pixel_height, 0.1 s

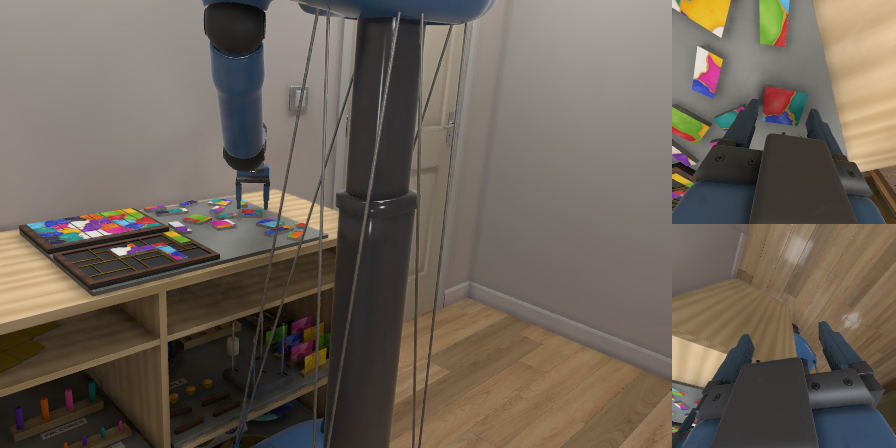R 197 401 1943, 0 100 0, 99 0 -14, 94. L -223 488 1678, 0 100 0, 99 0 15, 70. Base. Camera 532, 2 30 95, 100 -6 0

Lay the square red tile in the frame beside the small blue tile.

R385166131 L251207035
